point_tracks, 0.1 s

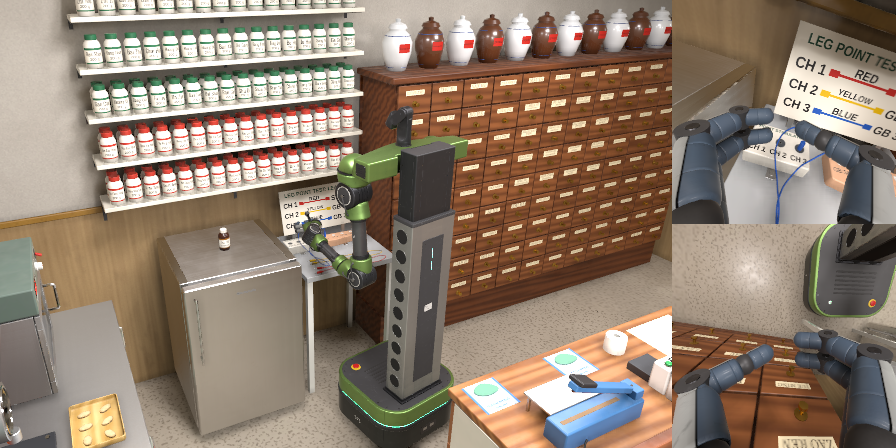R 552 67 3016, 2 97 23, -73 17 -66, 20, tips 0 -19 130, 12 18 131, -12 18 131. L -177 -3 2907, -53 -14 84, 81 -39 45, 21, tips 0 20 130, 12 -18 130, -12 -18 131. Base. Camera 1385, 0 -91 -41
0: (440.3, 213.5, 2.988)
1: (442.0, 235.1, 3.029)
2: (437.4, 236.5, 3.003)
3: (0.000, -0.019, 0.130)
4: (0.012, 0.018, 0.131)
5: (-0.012, 0.018, 0.131)
10: (312.0, 225.7, 2.806)
11: (303.6, 220.8, 2.916)
12: (296.9, 223.9, 2.898)
13: (0.000, 0.020, 0.130)
14: (0.012, -0.018, 0.130)
15: (-0.012, -0.018, 0.131)
base: (0.000, 0.000, 0.000)

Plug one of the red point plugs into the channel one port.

0: (427.7, 211.9, 2.981)
1: (428.9, 234.2, 3.013)
2: (425.7, 235.1, 2.980)
3: (0.000, -0.020, 0.130)
10: (300.4, 220.9, 2.745)
11: (294.6, 219.2, 2.861)
12: (288.1, 223.4, 2.846)
14: (0.012, -0.019, 0.131)
